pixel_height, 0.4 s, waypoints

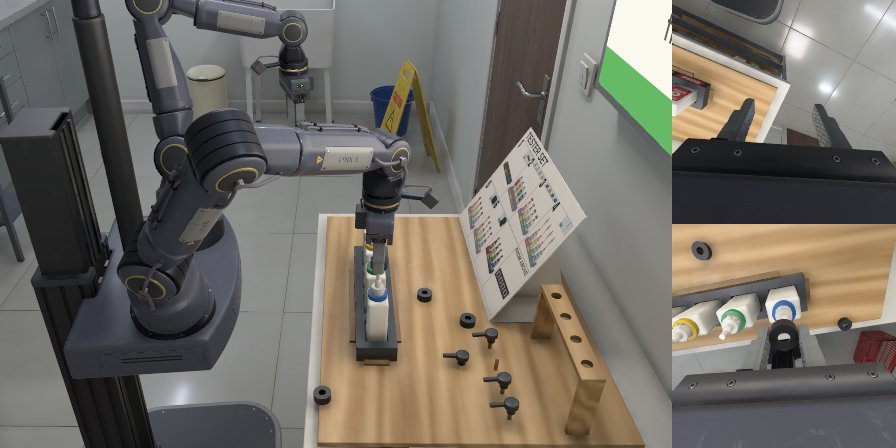R 78 688 958, -1 100 0, -10 0 -100, 32. L -101 613 1444, 0 100 0, -31 0 95, 67. Base. Camera 907, 0 53 85, 100 0 0

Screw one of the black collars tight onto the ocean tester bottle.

R378262216500498500487 L295119295 B500500500
